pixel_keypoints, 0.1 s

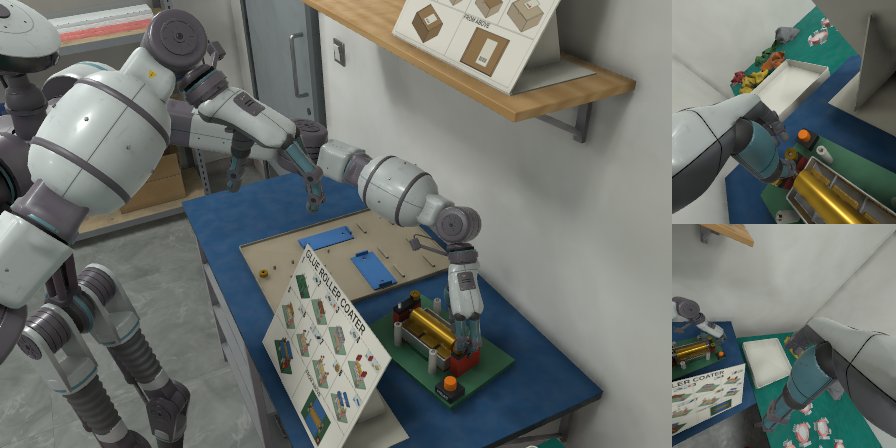R -96 -54 939, 6 83 56, 92 17 -34, 119, tips 21 -14 152, 30 130 154, 6 130 155. L 277 249 1365, 6 83 55, -13 -54 83, 34, tips 22 -30 153, 30 -85 154, 6 -86 154. Base. Camera 1118, -6 -83 -56

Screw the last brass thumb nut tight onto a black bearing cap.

R427340500 L625602500618650502625678498t500505501i499492502m500506497 B500500500
